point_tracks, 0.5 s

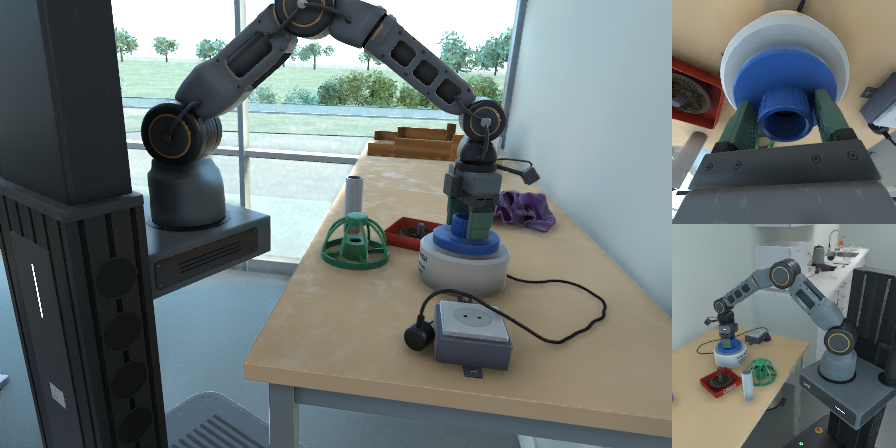R 237 2 849, -3 94 33, 22 33 -92, 68. Base. Camera 382, 4 -94 -33
0: (475.1, 158.3, 0.810)
1: (455.1, 216.1, 0.890)
2: (478.4, 232.5, 0.809)
base: (0.000, 0.000, 0.000)

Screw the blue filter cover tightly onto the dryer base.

0: (475.1, 158.4, 0.809)
1: (443.6, 218.7, 0.873)
2: (490.3, 229.7, 0.825)
